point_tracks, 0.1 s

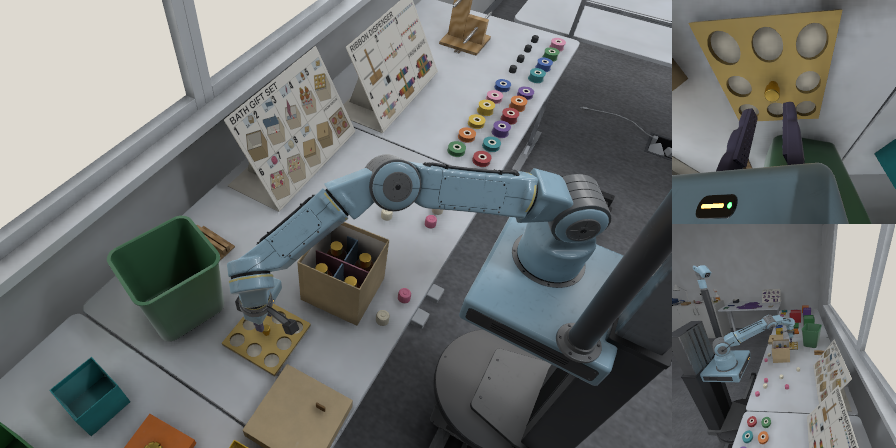R -168 225 1144, -1 65 76, -38 70 -60, 32. Base. Camera 1093, 1 -65 -76
0: (253.9, 294.8, 1.053)
1: (265.1, 314.5, 1.160)
2: (254.3, 333.6, 1.129)
base: (0.000, 0.000, 0.000)

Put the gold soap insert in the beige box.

0: (255.4, 298.9, 1.068)
1: (266.3, 318.2, 1.174)
2: (255.7, 337.1, 1.143)
